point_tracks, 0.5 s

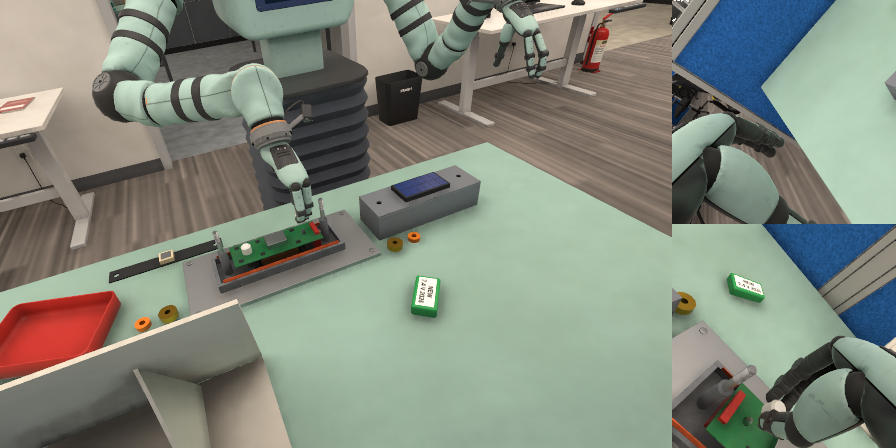R -58 -20 629, 9 80 60, 40 52 -75, 8, tips 13 29 104, 18 48 105, 4 50 104. L 359 -315 763, 9 79 60, -40 -53 75, 81, tips 13 10 103, 18 -89 104, 3 -90 105. Base. Camera 1293, -9 -79 -60
0: (288.5, 144.2, 0.557)
1: (297.3, 206.7, 0.639)
2: (302.8, 215.0, 0.618)
3: (0.013, 0.029, 0.104)
4: (0.018, 0.048, 0.105)
5: (0.004, 0.050, 0.104)
10: (526.6, -2.6, 0.690)
11: (495.8, 61.0, 0.801)
12: (533.5, 71.9, 0.725)
13: (0.013, 0.010, 0.103)
14: (0.018, -0.089, 0.104)
15: (0.003, -0.090, 0.105)
base: (0.000, 0.000, 0.000)

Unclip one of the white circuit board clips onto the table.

0: (314.0, 159.1, 0.514)
1: (320.7, 225.3, 0.593)
2: (325.7, 232.3, 0.578)
3: (0.014, 0.041, 0.100)
4: (0.017, 0.042, 0.103)
5: (0.004, 0.045, 0.102)
10: (526.8, -2.5, 0.690)
11: (495.9, 61.1, 0.800)
12: (533.6, 71.9, 0.725)
